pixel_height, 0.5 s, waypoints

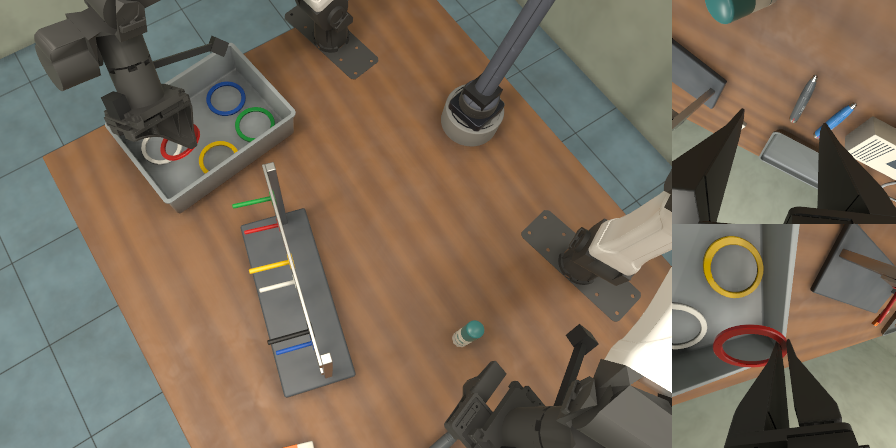R -214 724 398, 15 85 -50, 76 -42 -49, 7. L 199 717 18, -39 92 0, 64 27 -72, 75. Camera 845, 1 94 34, 100 -1 0

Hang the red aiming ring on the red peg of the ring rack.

R202200149459464467493
